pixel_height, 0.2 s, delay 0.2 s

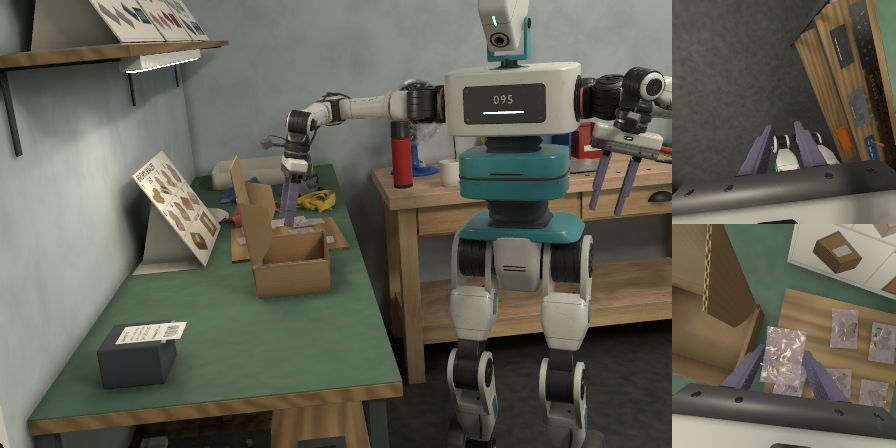R -173 466 1864, -24 97 -4, -22 -1 97, 71. L 534 397 1458, -25 97 7, -93 -26 25, 40. Base. Camera 568, -2 26 97, 100 8 0

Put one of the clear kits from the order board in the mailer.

R303216122503506502490 L605206171 B500500500
